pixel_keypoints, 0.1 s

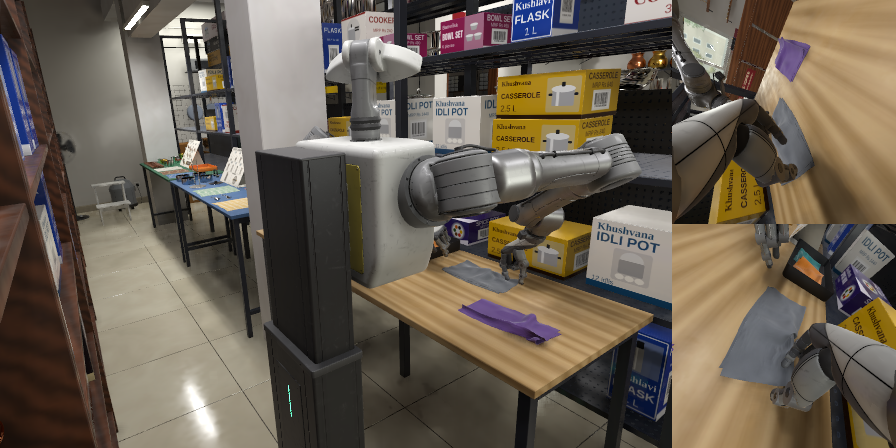R 564 172 1351, 6 99 13, -37 -10 92, 23, tips 14 24 134, 17 78 135, 7 47 81, -11 43 71. L 355 94 1462, 45 75 48, -54 -21 82, 21, tips 14 -25 134, 16 -77 136, 7 -47 80, -11 -43 71. Base. Camera 597, -6 -96 -28

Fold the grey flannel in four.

R674517498681574495668570502t499498500i499502500m500500500r500500499 Lt500500500i500500500m500500500r500500499 B500500500
